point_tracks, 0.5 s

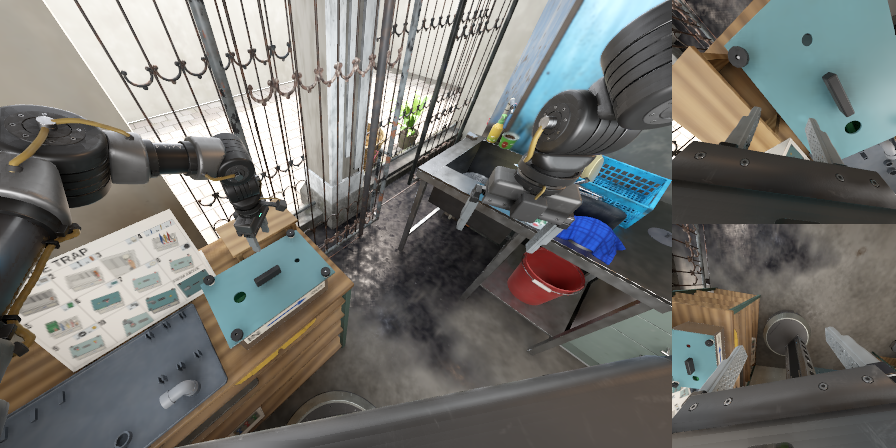R 300 18 436, 0 67 74, 89 34 -30, 110. L -227 43 701, 0 66 75, -15 74 -65, 63. Base. Camera 767, 0 -67 -74
0: (535.9, 181.1, 0.347)
1: (458.4, 220.9, 0.456)
2: (534.7, 245.2, 0.416)
10: (249.1, 209.2, 0.611)
11: (254.8, 248.4, 0.674)
12: (264.8, 226.9, 0.728)
base: (0.000, 0.000, 0.000)

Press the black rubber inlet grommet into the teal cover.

0: (536.4, 181.0, 0.347)
1: (458.8, 220.8, 0.456)
2: (535.1, 245.1, 0.416)
10: (205.0, 241.3, 0.560)
11: (217.7, 281.0, 0.622)
12: (227.2, 255.0, 0.677)
